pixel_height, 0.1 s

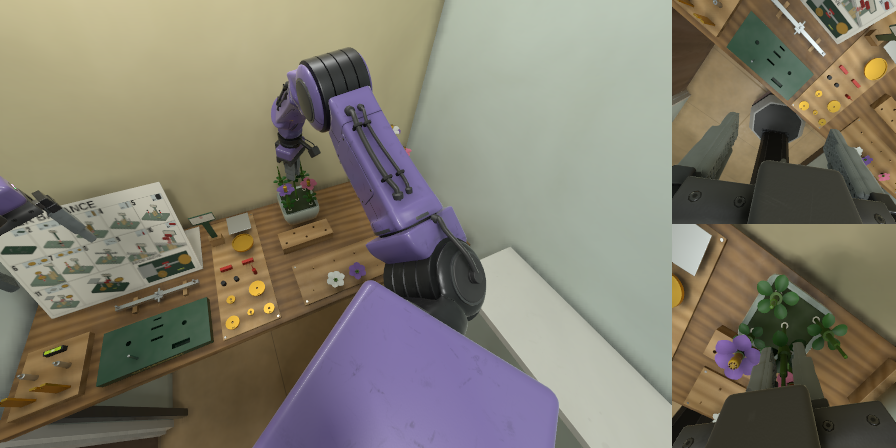R -143 538 630, -8 100 3, 38 0 92, 21. L -443 325 190, 0 100 0, 57 0 82, 94. Base. Head -55 52. Camera 729, 0 79 61, 100 0 0

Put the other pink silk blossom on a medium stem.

R292172193500500500507 L046255405 B500500500 E501500
